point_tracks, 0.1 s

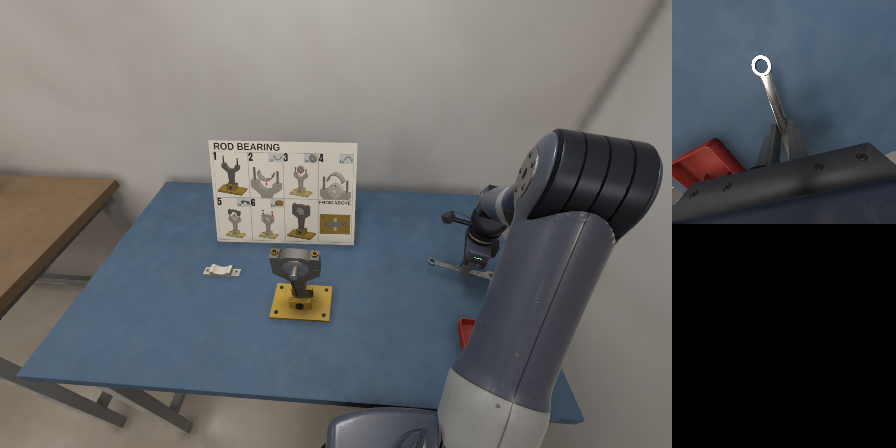R 339 116 781, -1 71 70, 34 -66 67, 13. Base. Head 2 45. Camera 693, 0 -70 -71
0: (479.6, 236.1, 0.696)
1: (463.3, 271.9, 0.769)
2: (463.9, 262.4, 0.792)
base: (0.000, 0.000, 0.000)
head: (0.041, 0.790)

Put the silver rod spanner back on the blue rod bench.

0: (482.3, 243.0, 0.721)
1: (466.8, 275.3, 0.799)
2: (466.4, 269.5, 0.813)
